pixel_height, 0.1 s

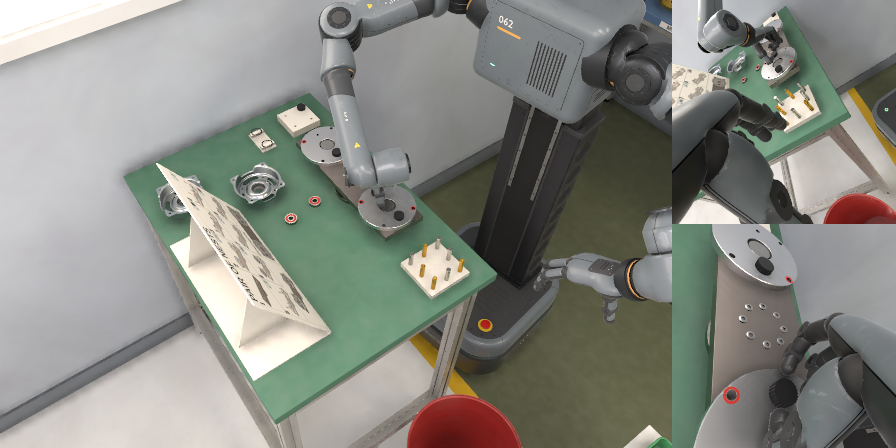R 74 1062 942, 1 100 -1, -5 1 100, 18, tips 17 22 108, 26 71 109, 6 44 75, -13 40 67. L 405 883 535, 0 100 0, 68 0 -73, 96, tips 17 13 122, 29 -106 123, 6 -107 125, -18 -107 121. Base. Camera 1124, -2 78 62, 100 3 0

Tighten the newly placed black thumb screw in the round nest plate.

R376191062501445501499t500500500i500500500m500500499r500500499 L578294242 B500500500
